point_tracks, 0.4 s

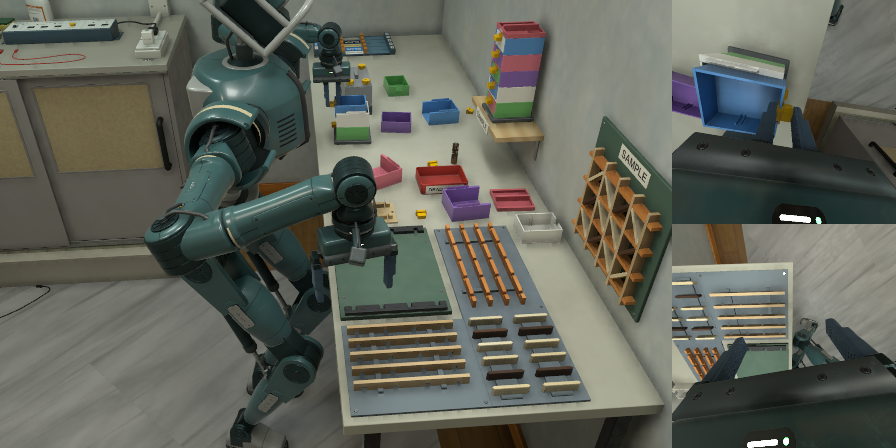R 31 105 1070, 2 81 59, -96 17 -21, 110. L -10 -374 1944, 3 81 58, -100 3 2, 21. Base. Camera 960, -1 -81 -59
0: (353.1, 228.3, 0.999)
1: (389.5, 278.0, 1.083)
2: (315.8, 292.9, 1.056)
10: (330.3, 63.6, 1.874)
11: (325.2, 101.3, 1.944)
12: (338.5, 100.9, 1.943)
base: (0.000, 0.000, 0.000)

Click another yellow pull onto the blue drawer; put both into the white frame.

0: (353.2, 228.3, 0.999)
1: (389.6, 278.0, 1.083)
2: (315.9, 292.9, 1.056)
10: (331.4, 70.3, 1.886)
11: (326.7, 107.4, 1.956)
12: (338.0, 107.2, 1.956)
